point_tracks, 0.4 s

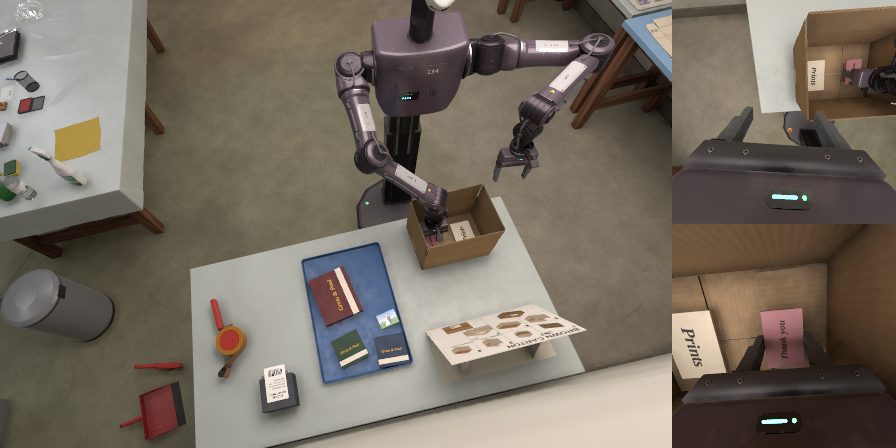R 391 67 1555, 13 58 81, -97 23 -1, 54. L 610 -168 1324, 11 58 81, -99 9 6, 88. Base. Camera 1492, -10 -45 -89
0: (432.2, 222.5, 1.458)
1: (438.7, 237.3, 1.555)
2: (421.1, 241.4, 1.555)
10: (518.6, 150.0, 1.228)
11: (493.1, 176.7, 1.328)
12: (524.6, 173.7, 1.321)
base: (0.000, 0.000, 0.000)

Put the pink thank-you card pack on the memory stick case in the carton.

0: (432.4, 222.7, 1.461)
1: (440.7, 237.1, 1.558)
2: (419.6, 242.0, 1.557)
10: (518.7, 150.0, 1.228)
11: (493.2, 176.7, 1.328)
12: (524.7, 173.7, 1.321)
